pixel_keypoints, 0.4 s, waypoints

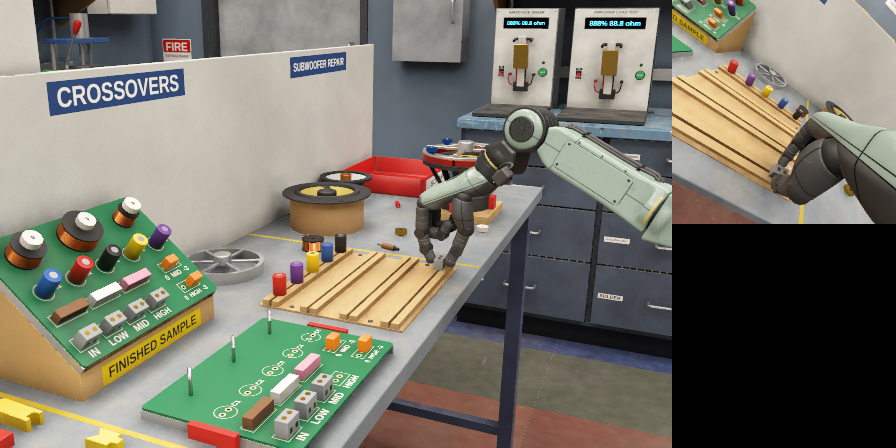R 180 53 1215, -4 95 30, -88 -18 45, 5, tips 19 39 149, 21 72 150, 8 52 90, -13 48 79. Base. Camera 1279, 0 -96 -28

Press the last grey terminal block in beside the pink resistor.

R609440499608543500598539498t502521493i503481493m500500493r500500494
